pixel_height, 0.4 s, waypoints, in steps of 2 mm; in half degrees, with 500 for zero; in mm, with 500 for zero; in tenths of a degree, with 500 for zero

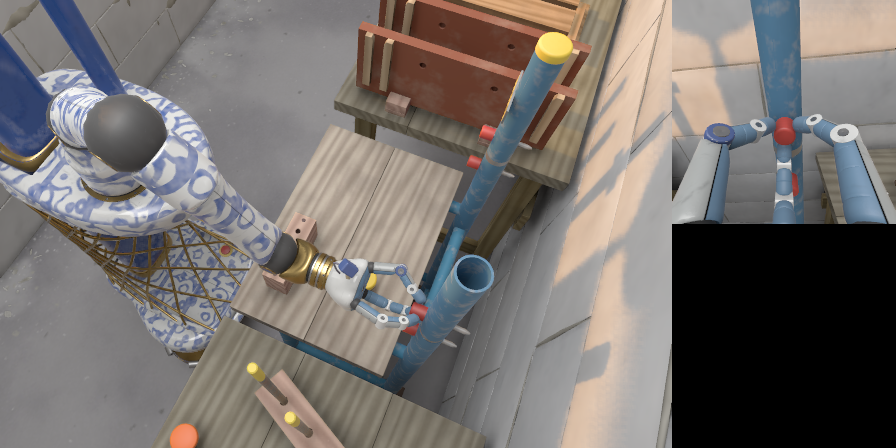R 123 791 220, 92 0 -40, -33 57 -75, 24, tips 0 -19 145, 18 10 145, -17 10 145. Base. Camera 1869, -1 90 43, 100 1 0

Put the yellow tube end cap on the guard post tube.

R413308539500499500549t500474502i522513501m477513502 B500500500
